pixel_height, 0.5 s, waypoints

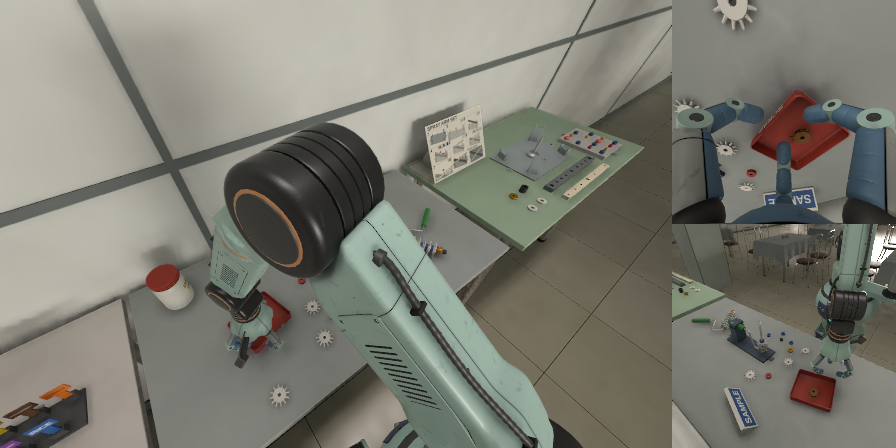R -188 695 265, 1 100 0, -87 0 49, 49, tips 0 -32 133, 28 16 133, -28 16 133. Base. Camera 755, 0 73 69, 100 0 0

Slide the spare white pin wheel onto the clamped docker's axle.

R276385031500481500501t500500500i500500500m500500500 B500500500
